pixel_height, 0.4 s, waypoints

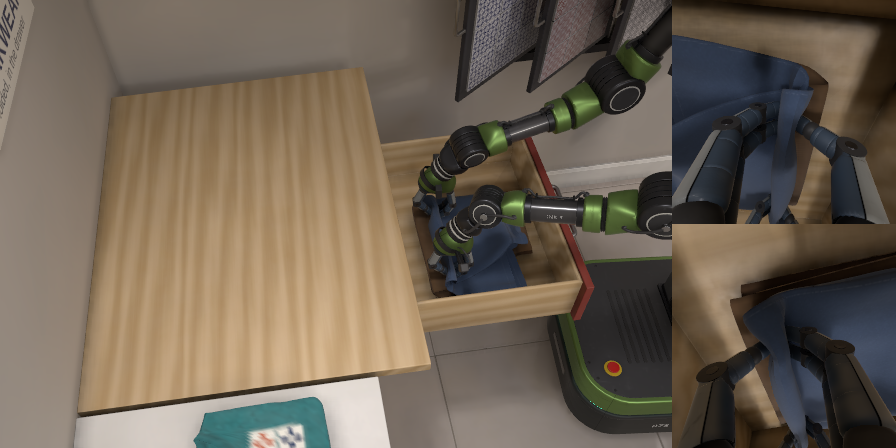R 185 1391 1113, 5 100 0, 100 -5 2, 8, tips 0 -18 143, 12 7 146, -12 7 146. L 205 1392 931, 5 100 1, -99 5 -12, 6, tips 0 14 143, 12 -9 147, -12 -9 147. Base. Camera 1453, -4 79 61, 100 5 0

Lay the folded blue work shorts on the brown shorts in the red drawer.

R434210059501500501531t500485503i500522501m500522501 L450269059500500500533t500519502i500479500m500477500 B500500500
